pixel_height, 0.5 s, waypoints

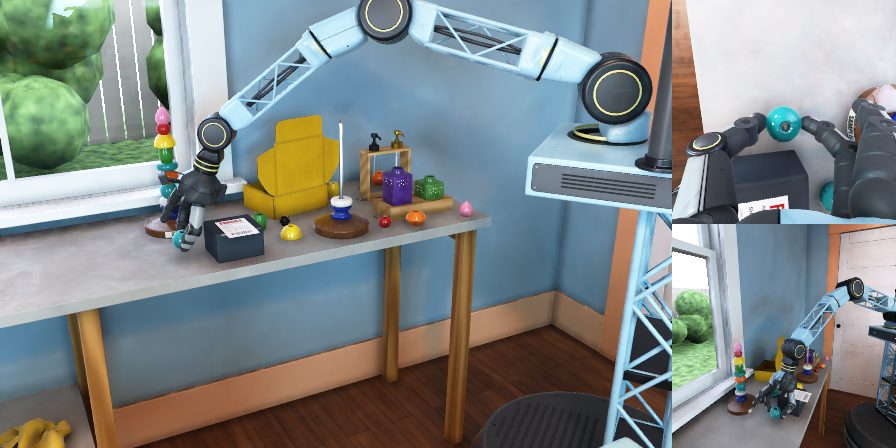R -378 611 1571, -36 93 -1, -35 -13 93, 45, tips 0 -35 176, 30 97 175, 0 33 178, -30 96 176. Camera 666, 0 35 94, 100 1 0

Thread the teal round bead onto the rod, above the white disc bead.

R206192156500500500485t500512497i500497501m500481494r500498501
